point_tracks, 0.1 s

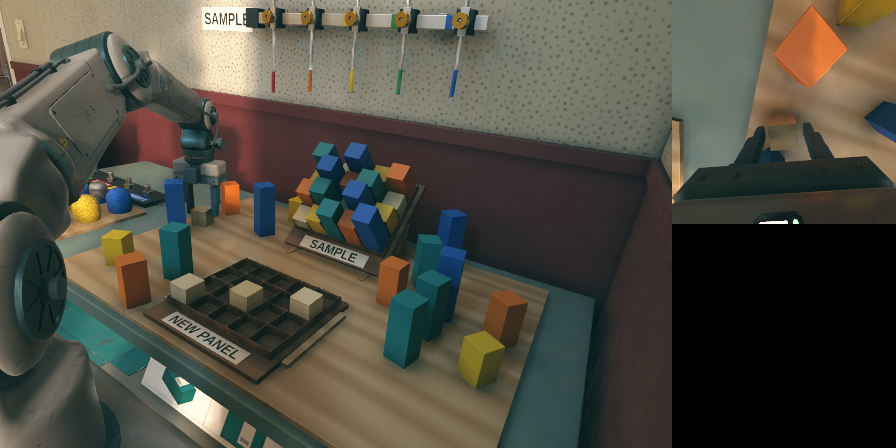R -319 -34 980, -6 92 39, 98 13 -18, 54. Base. Camera 408, 7 -92 -38
0: (198.4, 159.9, 0.933)
1: (188.1, 207.0, 0.986)
2: (216.3, 210.9, 0.973)
base: (0.000, 0.000, 0.000)

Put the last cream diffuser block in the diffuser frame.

0: (198.2, 159.9, 0.933)
1: (193.9, 207.9, 0.983)
2: (209.9, 210.1, 0.976)
